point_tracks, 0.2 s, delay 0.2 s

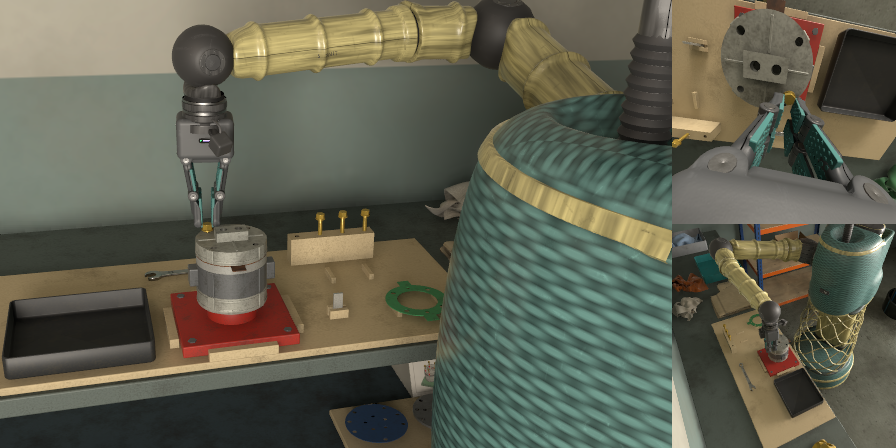R -194 -21 1227, -4 92 38, -99 2 -16, 12. Base. Camera 642, 3 -92 -38
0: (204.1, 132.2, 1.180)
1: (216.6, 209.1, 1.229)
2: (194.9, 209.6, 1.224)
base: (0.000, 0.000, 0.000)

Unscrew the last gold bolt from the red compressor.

0: (192.8, 133.9, 1.171)
1: (201.0, 208.8, 1.228)
2: (188.8, 214.2, 1.207)
